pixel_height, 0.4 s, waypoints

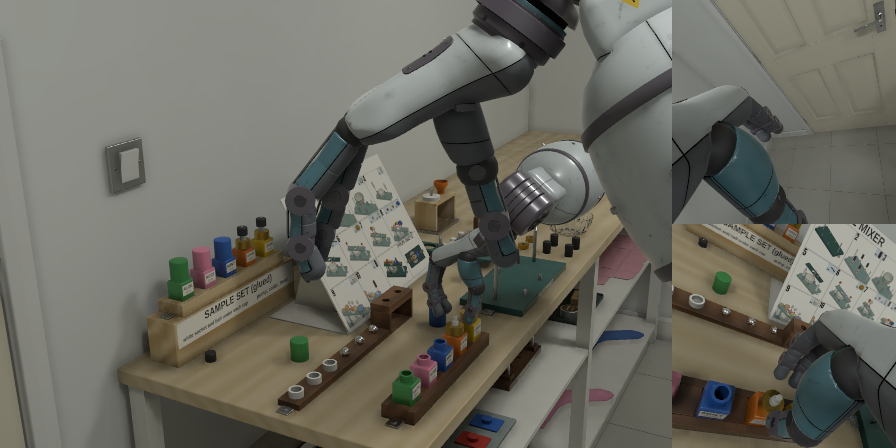R 199 627 1393, 0 100 1, -68 0 74, 39, tips 21 28 153, 34 87 155, 9 88 154. L 49 216 595, 0 100 0, 100 0 -3, 119, tips 21 14 152, 30 -130 154, 6 -130 154. Base. Camera 733, -1 31 95, 100 3 0

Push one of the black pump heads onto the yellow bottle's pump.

R460277131500473501497t500502500i500499500m500499500 L408246518 B500500500
